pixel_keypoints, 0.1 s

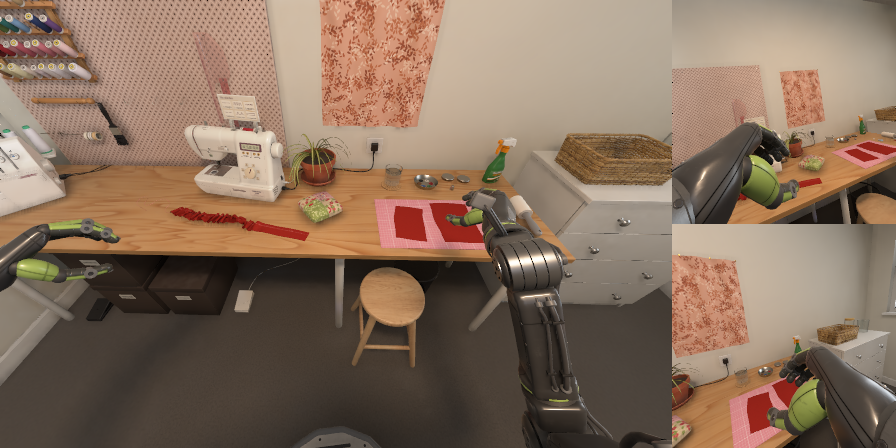R 276 -34 543, -28 -5 96, 73 -67 17, 46, tips 15 16 124, 21 77 125, 4 77 125, -13 78 121, -28 80 109. L -410 52 436, 64 17 75, -6 98 -17, 36, tips 15 -22 124, 21 -73 126, 4 -72 125, -13 -73 121, -28 -75 109. Base. Head -6 43. Camera 1433, 0 -73 -68

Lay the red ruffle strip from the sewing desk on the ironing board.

R674474502611491500632459502t500500500i500500500m500499500r500500500l500500500 L158532504267568502274517504t500500500i500501499m500500500l500500500 B512526493 E500500
